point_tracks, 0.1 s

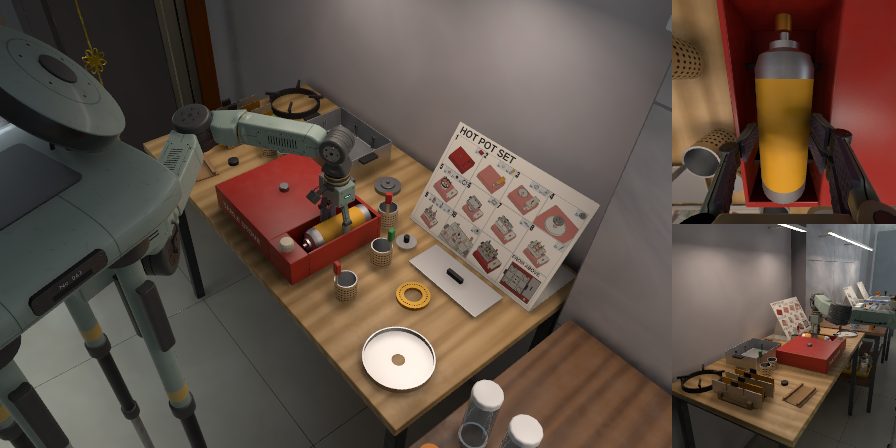R 2 -2 1467, 0 73 69, -60 -55 58, 63. Base. Camera 1080, 0 -73 -68
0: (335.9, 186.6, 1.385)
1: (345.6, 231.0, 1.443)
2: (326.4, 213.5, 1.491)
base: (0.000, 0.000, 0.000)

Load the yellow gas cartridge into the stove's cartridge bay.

0: (335.8, 186.7, 1.386)
1: (344.1, 229.8, 1.447)
2: (327.8, 214.9, 1.488)
